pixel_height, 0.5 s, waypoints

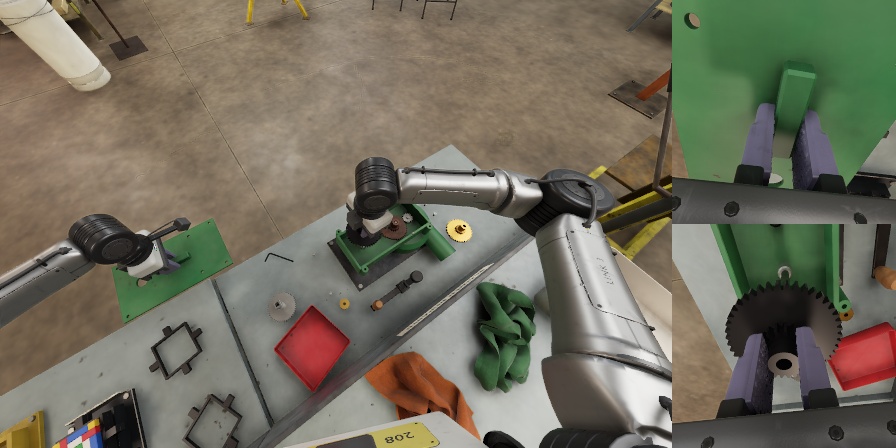R 71 503 233, 0 100 0, 54 0 -84, 21. L -427 560 153, 0 100 0, 54 0 -84, 18. Base. Camera 754, 0 90 43, 100 0 0

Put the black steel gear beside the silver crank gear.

R328251201500500500479 L167263196500500500483 B500500500
